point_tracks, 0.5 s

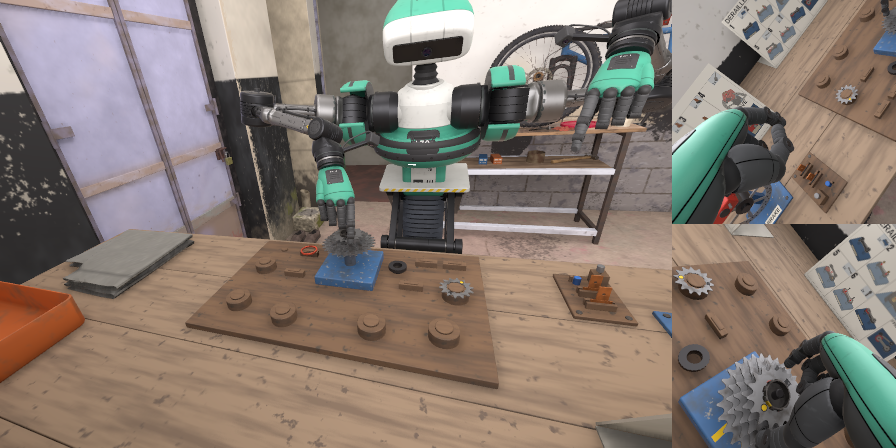R 24 13 668, 11 90 42, 11 41 -91, 52, tips 15 1 125, 15 92 126, 6 44 73, -10 40 62, -21 39 57. L 451 -150 542, 9 90 43, 67 -38 64, 0, tips 33 -78 94, 29 -110 122, 6 -40 64, -10 -38 59, -22 -37 54. Base. Camera 421, -10 -90 -43
0: (340.4, 175.9, 0.618)
1: (343.9, 222.4, 0.701)
2: (348.4, 236.5, 0.636)
3: (0.015, 0.001, 0.125)
4: (0.015, 0.092, 0.126)
5: (0.006, 0.044, 0.073)
6: (-0.010, 0.040, 0.062)
7: (-0.021, 0.039, 0.057)
10: (611.0, 61.5, 0.490)
11: (591.4, 136.8, 0.548)
12: (589.9, 139.1, 0.536)
13: (0.033, -0.078, 0.094)
14: (0.029, -0.110, 0.122)
15: (0.006, -0.040, 0.064)
16: (-0.010, -0.038, 0.059)
17: (-0.022, -0.037, 0.054)
base: (0.000, 0.000, 0.000)

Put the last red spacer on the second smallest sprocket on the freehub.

0: (335.5, 169.5, 0.620)
1: (339.2, 216.7, 0.703)
2: (344.0, 230.1, 0.638)
3: (0.015, 0.001, 0.124)
5: (0.006, 0.044, 0.074)
6: (-0.010, 0.040, 0.065)
7: (-0.021, 0.039, 0.060)
14: (0.029, -0.110, 0.121)
16: (-0.010, -0.037, 0.059)
